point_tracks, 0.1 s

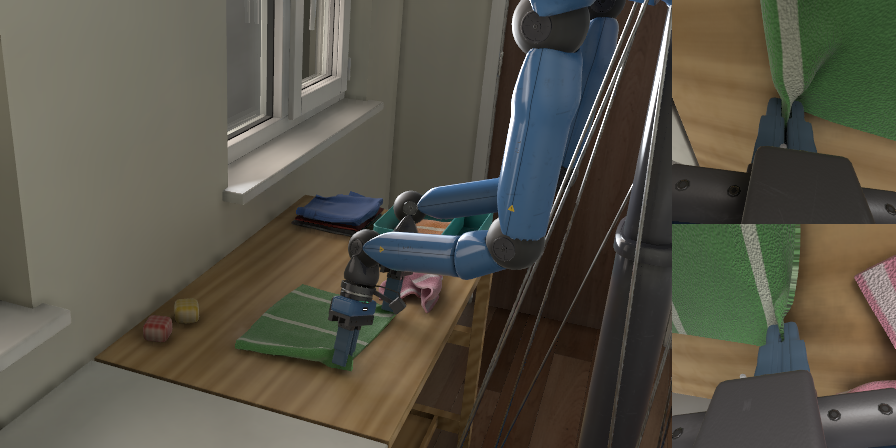R 120 182 1779, -20 98 8, 38 0 93, 3. L 12 266 1568, -22 97 5, 53 7 85, 7. Base. Camera 875, 4 -92 -39
0: (399.9, 251.9, 1.769)
1: (387.0, 304.5, 1.768)
2: (390.3, 303.6, 1.790)
10: (354.7, 298.6, 1.561)
11: (344.8, 357.1, 1.579)
12: (337.8, 358.0, 1.557)
base: (0.000, 0.000, 0.000)

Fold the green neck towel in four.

0: (399.8, 252.0, 1.769)
1: (387.2, 304.5, 1.770)
2: (390.0, 303.7, 1.788)
10: (353.7, 298.4, 1.559)
11: (345.6, 356.7, 1.583)
12: (335.1, 358.2, 1.549)
